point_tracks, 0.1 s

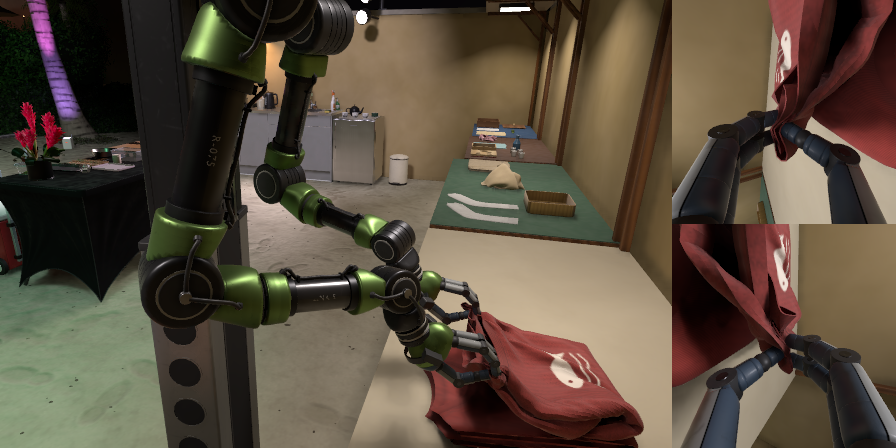R 271 259 804, 92 40 6, 40 -86 -33, 0, tips 0 -8 143, 12 10 145, -12 8 145. L 298 193 999, 90 43 -2, -39 85 36, 0, tips 0 5 141, 12 -10 145, -12 -10 145. Base. Camera 1448, 1 -95 -32
0: (427.0, 343.4, 0.797)
1: (485.3, 373.5, 0.808)
2: (491.1, 364.9, 0.801)
3: (0.000, -0.008, 0.143)
4: (0.012, 0.010, 0.145)
5: (-0.012, 0.008, 0.145)
10: (421.0, 287.2, 1.001)
11: (468.3, 314.2, 1.003)
12: (472.8, 307.1, 0.995)
13: (0.000, 0.005, 0.141)
14: (0.012, -0.010, 0.145)
15: (-0.012, -0.010, 0.145)
base: (0.000, 0.000, 0.000)

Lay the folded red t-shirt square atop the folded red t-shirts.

0: (424.5, 345.5, 0.798)
1: (482.3, 375.6, 0.810)
2: (488.0, 367.2, 0.804)
3: (0.000, -0.004, 0.141)
4: (0.012, 0.005, 0.143)
5: (-0.012, 0.005, 0.143)
10: (418.7, 289.2, 1.004)
11: (465.9, 316.1, 1.005)
12: (470.4, 309.0, 0.998)
13: (0.000, -0.008, 0.135)
14: (0.012, 0.005, 0.138)
15: (-0.012, 0.004, 0.139)
